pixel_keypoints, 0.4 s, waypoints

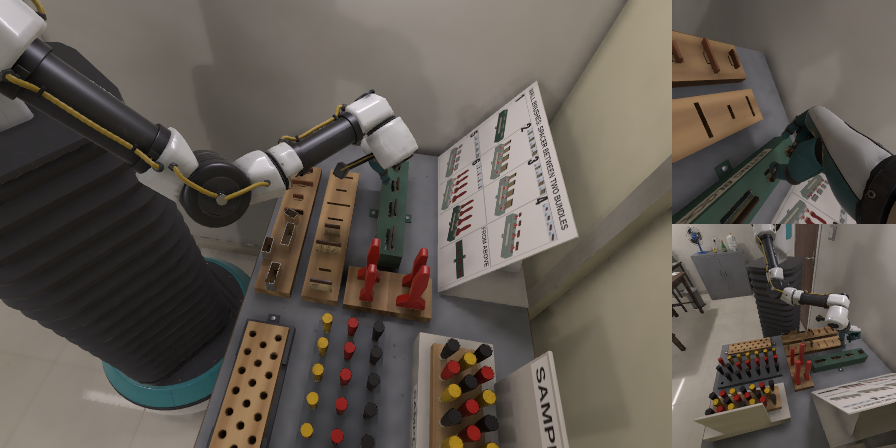R 104 -125 871, 27 46 85, -33 -78 53, 26, tips 15 18 125, 15 75 126, 6 43 74, -10 40 65, -21 39 59. Base. Camera 704, 3 -58 -81

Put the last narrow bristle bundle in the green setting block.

R507422421525469444507450439t500499500m500500500r500500501l500500500 B500500500
